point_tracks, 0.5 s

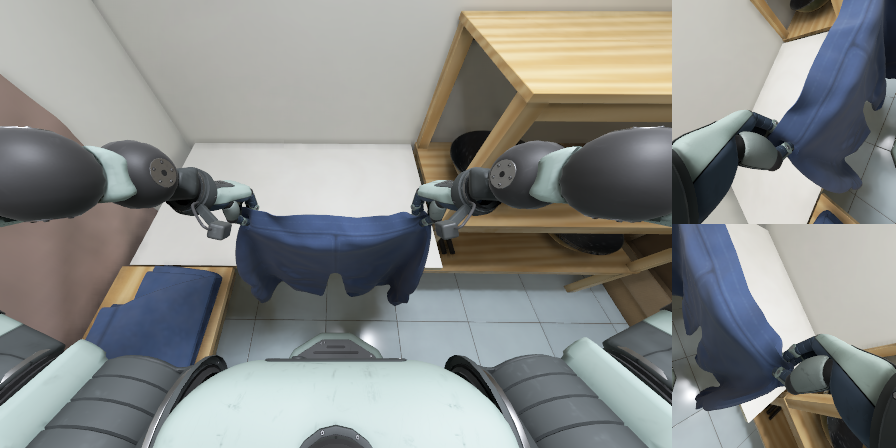R 169 -2 430, 6 64 76, -35 -70 62, 0, tips 15 42 101, 20 53 107, 5 50 106, -10 43 103. L -174 -1 429, -6 65 76, -37 69 -62, 0, tips 14 -44 99, 20 -51 105, 5 -48 105, -10 -43 102. Base. Head 0 57. Camera 627, 0 -54 -84
0: (442.5, 170.6, 0.338)
1: (426.3, 225.7, 0.424)
2: (420.1, 218.4, 0.436)
3: (0.015, 0.042, 0.101)
4: (0.020, 0.053, 0.107)
5: (0.005, 0.050, 0.106)
6: (-0.010, 0.043, 0.103)
10: (224.5, 170.9, 0.338)
11: (240.8, 226.2, 0.423)
12: (247.3, 218.9, 0.435)
13: (0.014, -0.044, 0.099)
14: (0.020, -0.051, 0.105)
15: (0.005, -0.048, 0.105)
16: (-0.010, -0.043, 0.102)
base: (0.000, 0.000, 0.000)
head: (-0.001, 1.000)

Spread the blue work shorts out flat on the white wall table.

0: (423.6, 191.1, 0.406)
1: (414.6, 237.8, 0.486)
2: (409.7, 231.4, 0.499)
3: (0.019, 0.071, 0.080)
4: (0.017, 0.025, 0.092)
5: (0.004, 0.036, 0.098)
10: (243.7, 191.0, 0.405)
11: (253.1, 237.9, 0.484)
12: (258.2, 231.5, 0.497)
13: (0.018, -0.068, 0.082)
14: (0.016, -0.025, 0.092)
15: (0.004, -0.036, 0.098)
head: (0.002, 1.000)
